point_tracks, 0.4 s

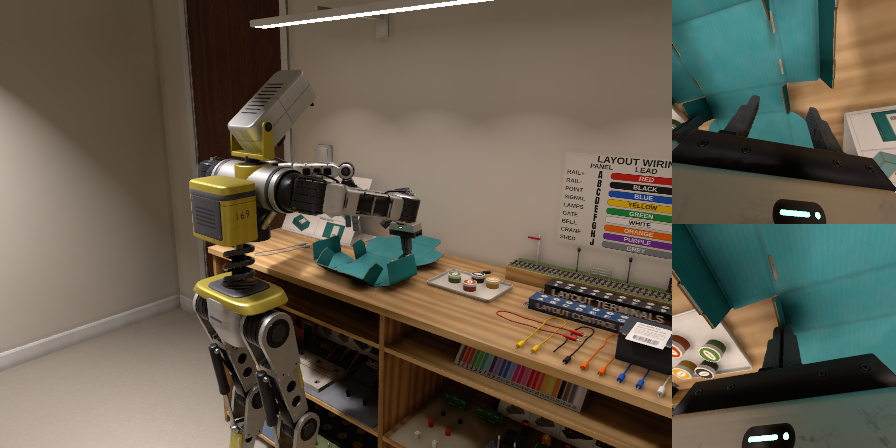R 252 108 1805, 11 96 26, -68 -11 73, 2. L 60 6 1918, 11 97 21, -33 -17 93, 66. Base. Camera 647, -1 -97 -26
0: (403.8, 220.8, 1.774)
1: (408.9, 254.0, 1.797)
2: (404.1, 253.0, 1.813)
10: (347.7, 193.2, 1.893)
11: (346.9, 222.8, 1.958)
12: (355.1, 226.7, 1.879)
base: (0.000, 0.000, 0.000)

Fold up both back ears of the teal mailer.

0: (390.4, 223.7, 1.746)
1: (403.6, 253.0, 1.784)
2: (399.4, 252.3, 1.800)
10: (342.9, 192.8, 1.881)
11: (344.3, 222.2, 1.953)
12: (345.6, 227.3, 1.855)
